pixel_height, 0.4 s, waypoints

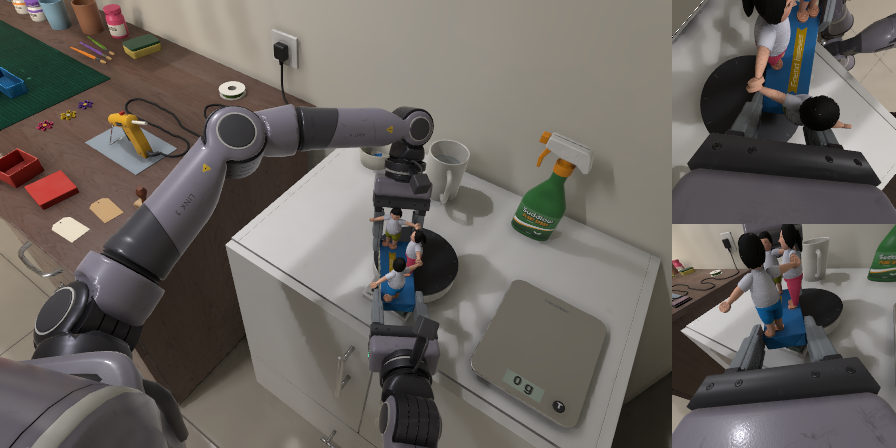R 122 607 385, 5 22 97, 100 -1 -5, 56. L 129 610 506, -5 86 -50, -100 -1 8, 56. Camera 683, 3 74 67, 100 -4 0

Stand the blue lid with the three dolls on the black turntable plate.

R413299068501503500490 L411246060501502501490
